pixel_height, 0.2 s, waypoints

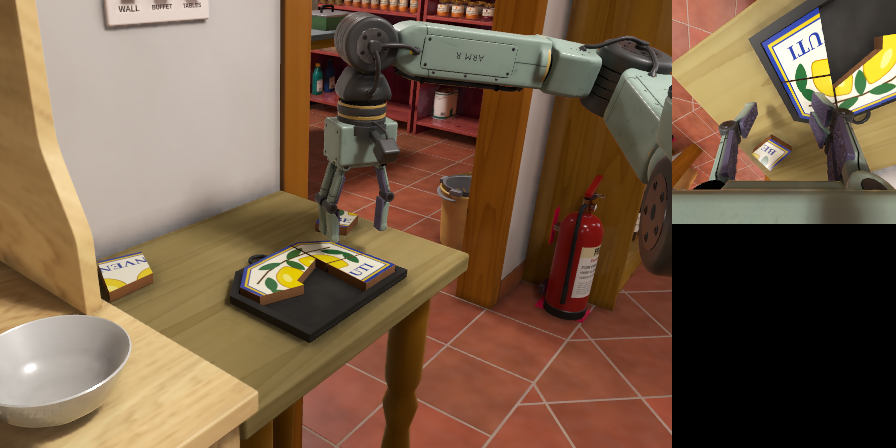R 41 351 796, 0 100 0, -91 0 -42, 68. Base. Camera 409, 2 41 91, 100 -4 0

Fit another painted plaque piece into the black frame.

R346209055501535500500 B500500500
